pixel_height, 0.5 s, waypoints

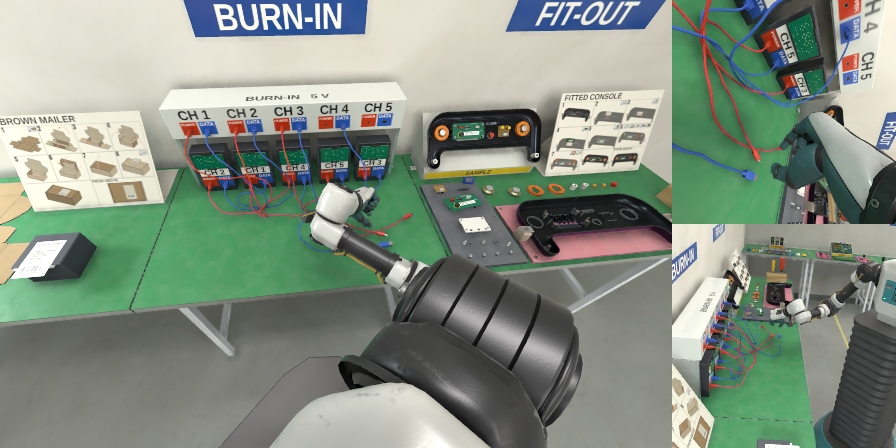R 103 581 518, 53 85 1, 4 -3 100, 13, tips 15 27 124, 15 66 125, 7 44 74, -10 40 66, -21 39 60. Base. Head -49 49. Camera 688, 1 76 65, 100 -2 0

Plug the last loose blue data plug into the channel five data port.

R375238041497482472500t500500500i500500500m500500500r500500500l501501499 B500500500
